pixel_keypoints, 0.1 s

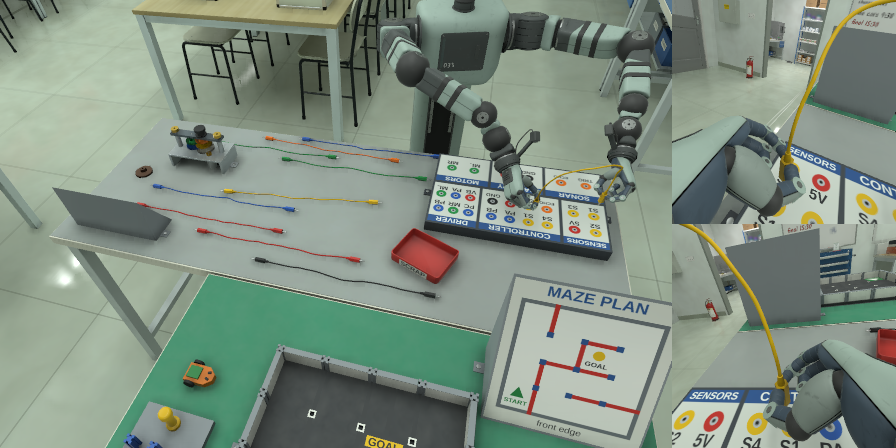R 509 -48 1138, 76 65 9, -51 67 -53, 2, tips 14 28 90, 15 48 91, 5 37 53, -9 36 47. L 668 -64 1137, -71 68 17, -48 -64 60, 2, tips 15 -28 90, 17 -48 91, 5 -38 53, -9 -36 47. Base. Camera 925, -5 -68 -73

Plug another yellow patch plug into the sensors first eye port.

R664431516698477511696481514t501507498i501494497m500500500r500500500 L797419517757468512762473515t501493498i500506497m500500500r500500500 B500500500
